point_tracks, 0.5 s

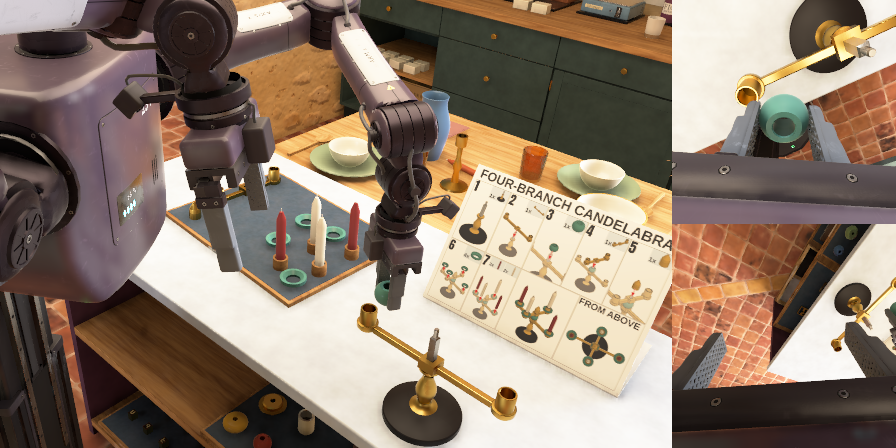R -94 3 694, 13 86 49, 13 -51 85, 110. L 84 110 1073, -6 85 53, 29 52 -80, 42. Base. Camera 866, 6 -85 -52
0: (218.3, 117.5, 0.635)
1: (227.1, 261.1, 0.639)
2: (258.1, 196.2, 0.749)
10: (395.5, 228.1, 1.010)
11: (394.2, 303.5, 1.048)
12: (380.6, 280.0, 1.098)
base: (0.000, 0.000, 0.000)

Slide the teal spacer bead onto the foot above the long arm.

0: (218.4, 118.1, 0.634)
1: (227.3, 261.8, 0.638)
2: (258.1, 196.7, 0.749)
10: (448.0, 245.2, 0.963)
11: (443.7, 321.5, 1.005)
12: (429.6, 300.0, 1.047)
